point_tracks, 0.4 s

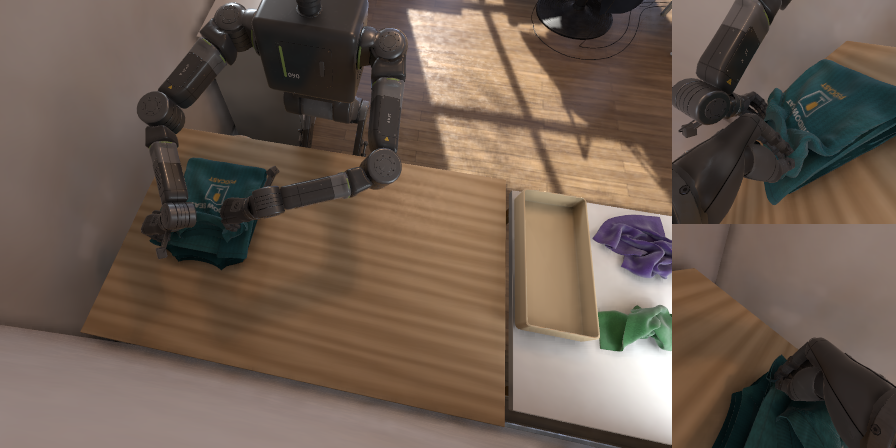R -532 45 1072, -8 38 92, -98 -19 -1, 0, tips 14 44 125, 22 53 127, 5 45 123, -13 47 122, -27 49 110. L -285 -18 1030, -10 37 92, 97 23 2, 0, tips 16 -37 125, 22 -52 126, 5 -52 126, -12 -47 121, -27 -49 109. Base. Camera 1070, -1 -40 -92
0: (148.2, 222.9, 0.961)
1: (167.4, 238.2, 1.072)
2: (161.0, 237.0, 1.072)
3: (0.014, 0.044, 0.125)
4: (0.022, 0.053, 0.127)
5: (0.005, 0.045, 0.123)
6: (-0.013, 0.047, 0.122)
7: (-0.027, 0.049, 0.110)
10: (233.1, 199.6, 0.919)
11: (243.1, 217.8, 1.030)
12: (236.5, 216.3, 1.030)
13: (0.016, -0.037, 0.125)
14: (0.022, -0.052, 0.126)
15: (0.005, -0.052, 0.126)
16: (-0.012, -0.047, 0.121)
17: (-0.027, -0.049, 0.109)
base: (0.000, 0.000, 0.000)

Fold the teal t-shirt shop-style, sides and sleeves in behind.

0: (148.8, 223.2, 0.959)
1: (168.0, 238.6, 1.070)
2: (161.7, 237.4, 1.070)
3: (0.020, 0.080, 0.104)
4: (0.019, 0.029, 0.115)
5: (0.005, 0.040, 0.120)
6: (-0.013, 0.048, 0.122)
7: (-0.028, 0.049, 0.110)
10: (233.0, 199.7, 0.920)
11: (243.0, 217.9, 1.030)
12: (236.5, 216.3, 1.030)
13: (0.020, -0.076, 0.105)
14: (0.019, -0.029, 0.115)
15: (0.005, -0.039, 0.120)
